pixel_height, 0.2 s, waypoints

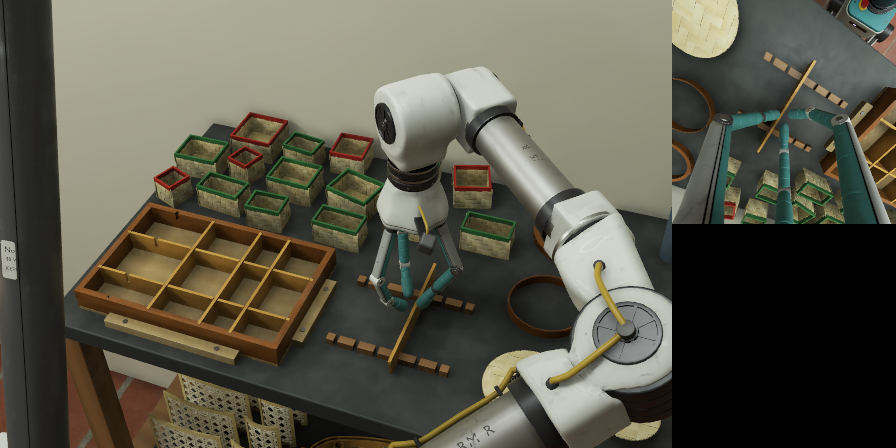R 63 869 835, 0 100 0, -93 0 37, 15, tips 0 -14 199, 12 7 199, -12 7 200. Base. Camera 920, -3 66 75, 100 4 0

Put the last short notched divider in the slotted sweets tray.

R410302042500501500501t500500500i500500500m500500500 B500500500
